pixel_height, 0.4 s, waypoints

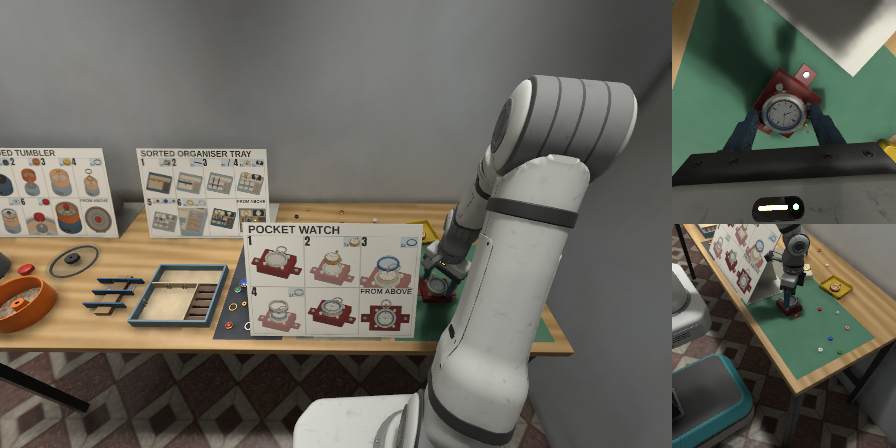R 287 667 456, 0 100 -1, -63 0 77, 64. Base. Camera 716, 0 69 72, 100 0 0

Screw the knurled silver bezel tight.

R437282048500500500482 B500500500
